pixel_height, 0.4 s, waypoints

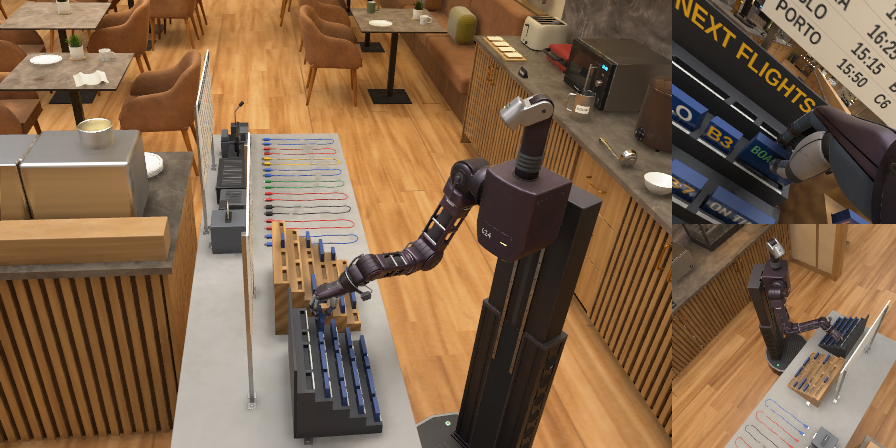R 2 1190 1362, -23 97 -11, -97 -24 -9, 8, tips 12 28 104, 20 48 106, 6 49 105, -9 36 47, -18 35 43. Base. Camera 1379, 2 54 84, 100 -4 0

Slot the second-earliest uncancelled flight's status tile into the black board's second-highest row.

R319315187498503499492t502510497i499494498m500497498r500500500l500500500 B500500500
